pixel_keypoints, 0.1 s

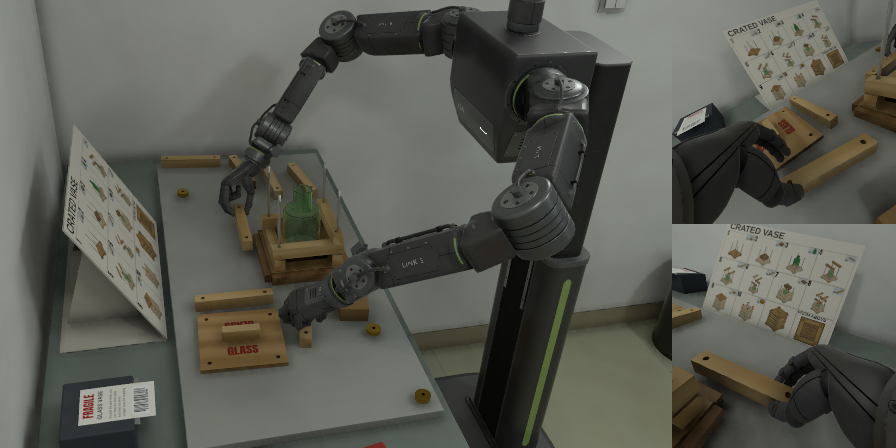R -222 -30 1709, 7 99 9, -97 9 -24, 17, tips 13 24 104, 20 53 105, 6 53 105, -8 34 51, -18 33 46. L -55 172 1374, -6 60 80, 100 2 6, 36, tips 12 -15 105, 20 -64 105, 6 -64 106, -8 -34 56, -18 -33 50. Base. Camera 1788, 5 -85 -53

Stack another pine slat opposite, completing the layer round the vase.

R399365477410445476400446478t501516494i499492497m500490496r500500498l500500499 L471585500483638500456637500t500500500l500500499 B500500500
